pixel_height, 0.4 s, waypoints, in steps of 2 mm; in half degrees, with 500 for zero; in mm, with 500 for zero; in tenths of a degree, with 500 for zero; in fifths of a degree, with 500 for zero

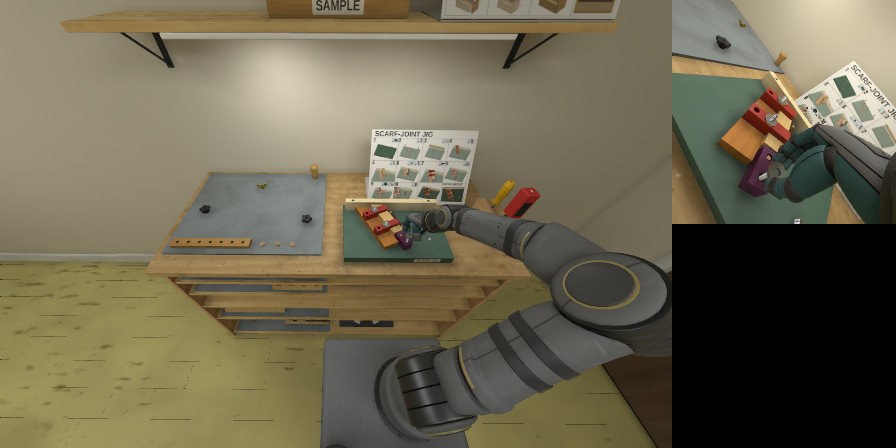R 246 584 468, 0 100 0, -25 0 97, 19, tips 13 23 105, 20 53 105, 5 55 105. Base. Head 0 49. Camera 1544, 0 75 66, 100 0 0

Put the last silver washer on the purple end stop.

R408234478502500499485t500507498i500498499m500496499
